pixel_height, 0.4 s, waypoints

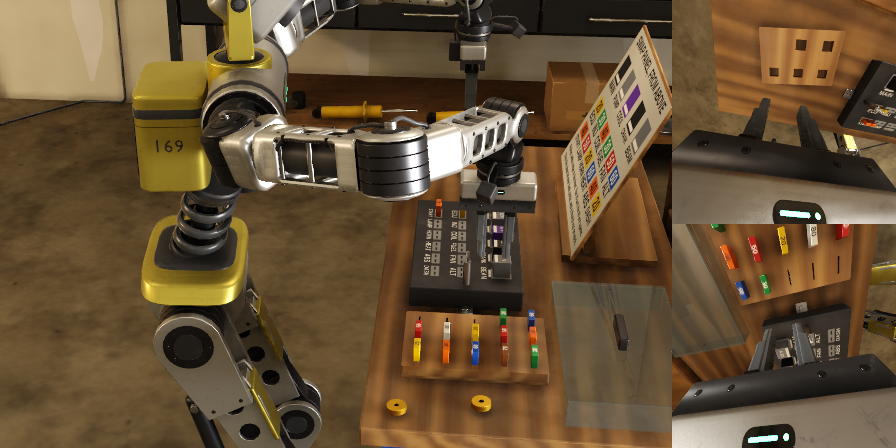R 237 791 1458, 0 100 0, -99 0 11, 26. L 257 745 1986, 0 100 0, -11 0 -99, 39. Base. Camera 913, 0 46 89, 100 0 0

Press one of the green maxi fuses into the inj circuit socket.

R503290080499500500500 L469096168 B500500500
